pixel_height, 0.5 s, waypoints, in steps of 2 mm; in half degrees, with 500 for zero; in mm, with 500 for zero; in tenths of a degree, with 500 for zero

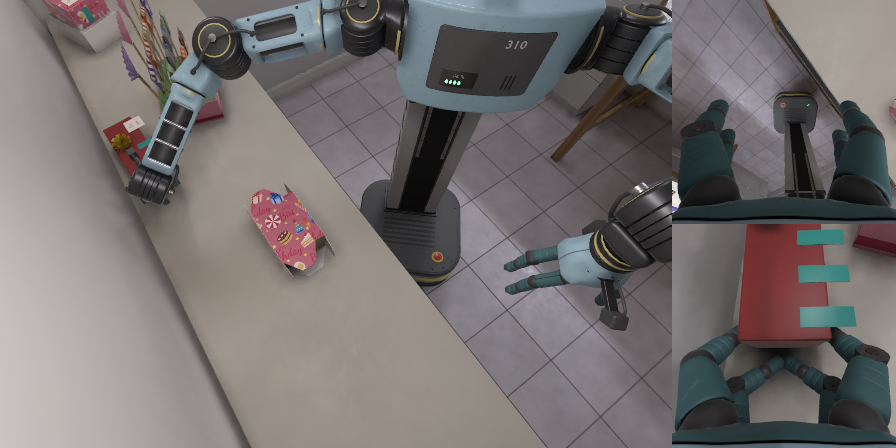R -478 800 502, -40 77 49, 79 3 61, 73, tips 18 -44 130, 19 45 131, -19 7 125, -19 -7 125. L 331 560 164, 0 100 0, -99 0 14, 112, tips 19 66 131, 19 -66 131, -19 -66 131, -19 66 131. Base. Camera 1680, -2 90 43, 100 2 0

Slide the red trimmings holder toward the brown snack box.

R198232442500500501485t500530496i500457490m500498499r500502500 L556281560500500500500 B500500500
